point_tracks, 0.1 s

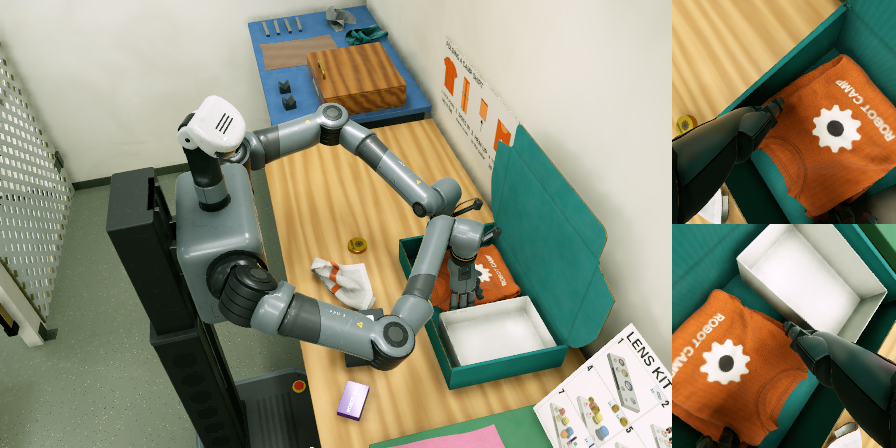R 320 145 1479, -12 10 99, 16 98 -8, 26, tips 58 103 74, 33 140 100, 6 152 103, -22 144 97. L 306 111 1517, 16 99 2, 15 0 -99, 26, tips 58 -104 74, 33 -138 102, 6 -154 97, -22 -144 97. Base. Camera 1214, -6 -72 -69
0: (470.8, 276.9, 1.360)
1: (452.8, 268.6, 1.481)
2: (455.9, 285.6, 1.477)
3: (0.058, 0.103, 0.074)
4: (0.033, 0.140, 0.100)
5: (0.006, 0.152, 0.103)
6: (-0.022, 0.144, 0.097)
10: (439.7, 220.3, 1.514)
11: (449.3, 264.0, 1.494)
12: (443.5, 262.8, 1.540)
13: (0.058, -0.104, 0.074)
14: (0.033, -0.138, 0.102)
15: (0.006, -0.154, 0.097)
16: (-0.022, -0.144, 0.097)
base: (0.000, 0.000, 0.000)

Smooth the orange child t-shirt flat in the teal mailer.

0: (470.9, 277.1, 1.360)
1: (452.9, 268.8, 1.480)
2: (456.1, 285.9, 1.476)
3: (0.058, 0.103, 0.073)
4: (0.033, 0.141, 0.097)
5: (0.006, 0.153, 0.102)
10: (439.6, 219.7, 1.514)
11: (449.3, 263.4, 1.494)
12: (443.2, 262.1, 1.541)
14: (0.033, -0.143, 0.096)
15: (0.006, -0.157, 0.094)
